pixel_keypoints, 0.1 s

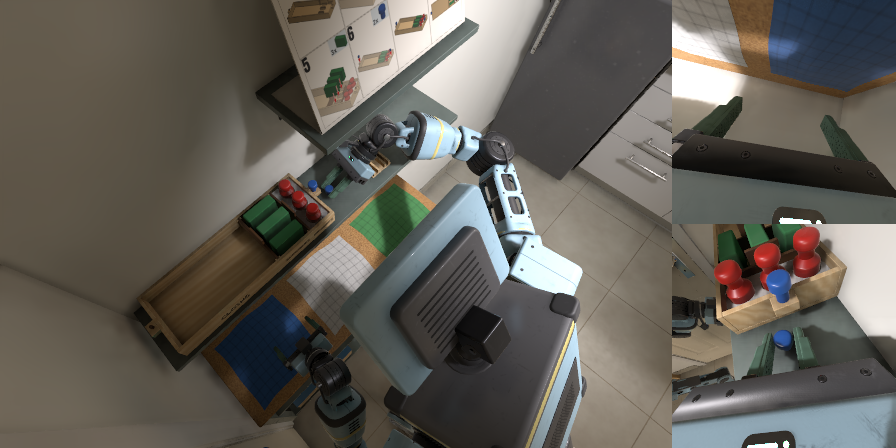R -17 -95 1035, -65 68 34, -57 -73 39, 28. L -123 323 1098, -56 -26 79, -70 65 -28, 110. Base. Camera 1978, -4 -44 -90

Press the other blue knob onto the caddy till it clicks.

R522398500495451505491443495 L478697500 B500500500
